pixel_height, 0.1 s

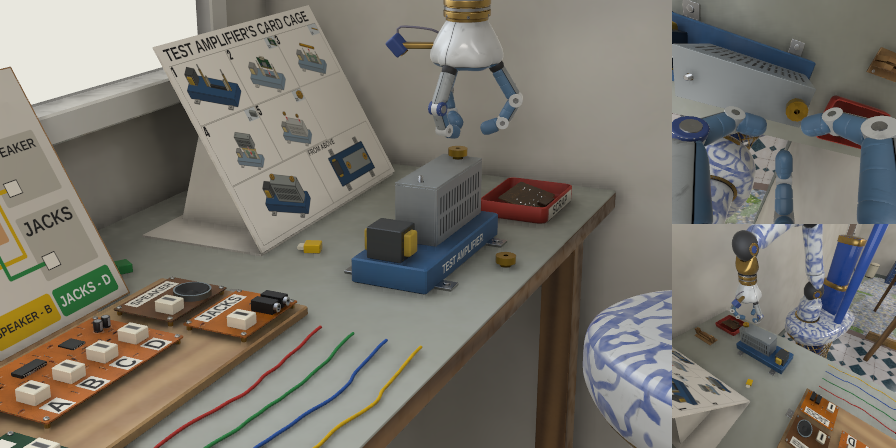R 162 356 1422, 0 100 2, 65 -1 76, 37, tips 0 -27 132, 23 13 132, -23 13 132. Camera 503, -1 32 95, 100 2 0

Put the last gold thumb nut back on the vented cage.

R482137152499446499499t500500500i500500500m500501500
